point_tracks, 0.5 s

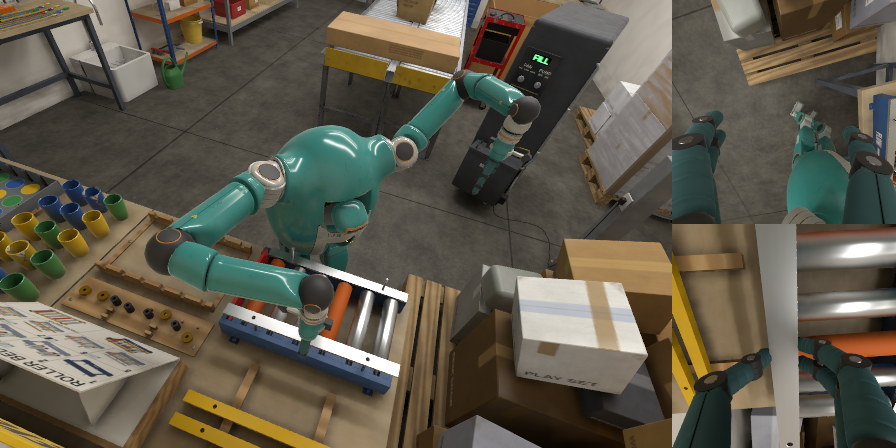R -64 285 794, -11 65 76, 31 -70 64, 23, tips 0 -20 145, 12 20 146, -12 20 146. L 472 -146 1018, -13 67 73, -58 55 -60, 126, tips 0 75 145, 12 -74 147, -12 -74 147. Base. Camera 930, 12 -67 -73
0: (311.7, 317.0, 0.703)
1: (306.0, 345.5, 0.780)
2: (312.3, 329.3, 0.808)
3: (0.000, -0.020, 0.145)
4: (0.012, 0.020, 0.146)
5: (-0.012, 0.020, 0.146)
10: (501.5, 145.8, 0.930)
11: (475.3, 188.6, 0.975)
12: (488.9, 167.3, 1.062)
13: (0.000, 0.075, 0.145)
14: (0.012, -0.074, 0.147)
15: (-0.012, -0.074, 0.147)
base: (0.000, 0.000, 0.000)

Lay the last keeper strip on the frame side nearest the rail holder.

0: (311.4, 318.9, 0.709)
1: (306.8, 344.1, 0.791)
2: (311.0, 333.5, 0.809)
3: (0.000, 0.009, 0.130)
4: (0.012, -0.004, 0.136)
5: (-0.012, -0.005, 0.136)
10: (501.5, 145.8, 0.931)
11: (475.3, 188.6, 0.975)
12: (488.9, 167.3, 1.063)
